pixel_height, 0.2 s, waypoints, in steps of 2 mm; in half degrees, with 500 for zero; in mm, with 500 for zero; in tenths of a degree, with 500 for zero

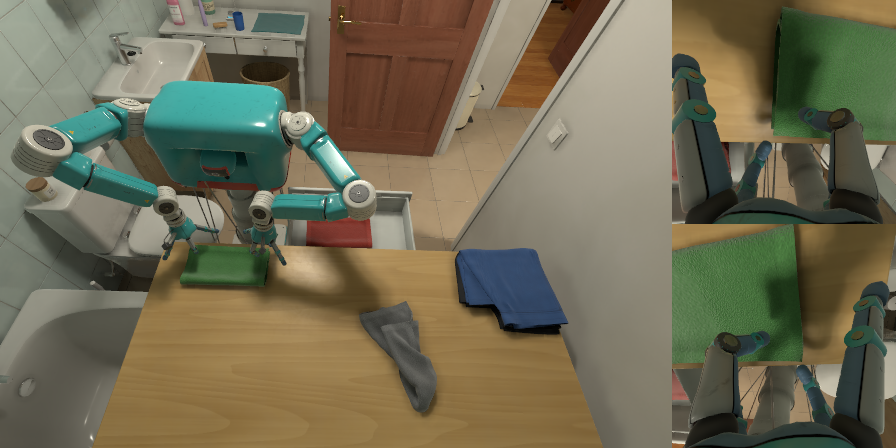R -452 987 574, 10 99 -13, -59 17 79, 46, tips 0 -30 123, 93 0 112, 0 30 123, -92 0 112. L -205 986 566, -10 99 -13, -63 -16 -76, 46, tips 0 30 123, 96 0 109, 0 -29 123, -96 0 109. Base. Camera 1881, 4 82 57, 100 -4 0

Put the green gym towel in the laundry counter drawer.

R191240456499513500501t500500500i503500497m500500500r496500496 L262243456498488501499t500501500i500500500m500500500r501500500 B500500500
